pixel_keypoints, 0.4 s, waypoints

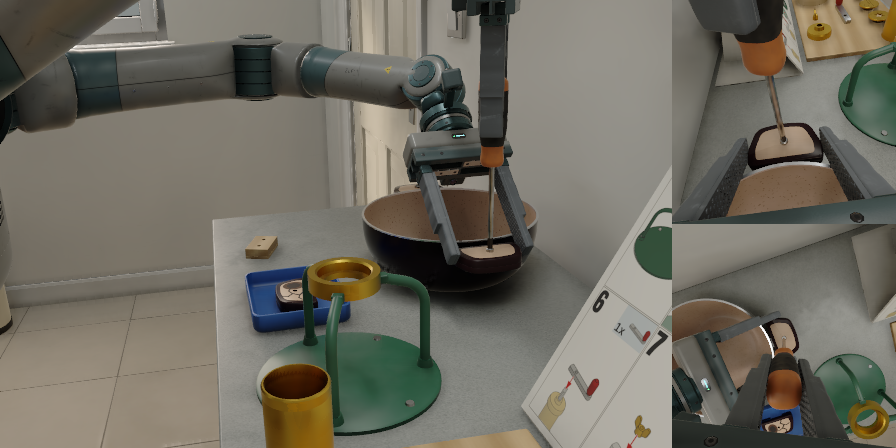R 175 -113 767, 5 95 31, -28 31 -91, 29. L 182 28 820, 18 84 -51, -98 10 -17, 81. Base. Camera 383, -4 -95 -32

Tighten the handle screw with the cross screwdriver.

R658185501663350476647353529 L623414500612539501687526500 B500500500
